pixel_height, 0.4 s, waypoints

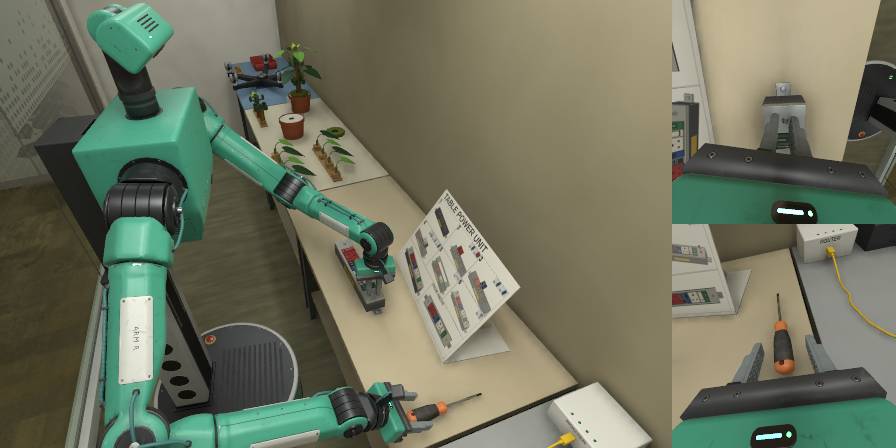R 151 884 425, 79 56 27, 32 -1 -95, 60. L 75 883 787, -2 100 0, -99 -2 -12, 16. Base. Camera 942, -3 62 78, 100 4 0

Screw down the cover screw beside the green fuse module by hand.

R418410058501499501500 L373290060498605499484 B500501500
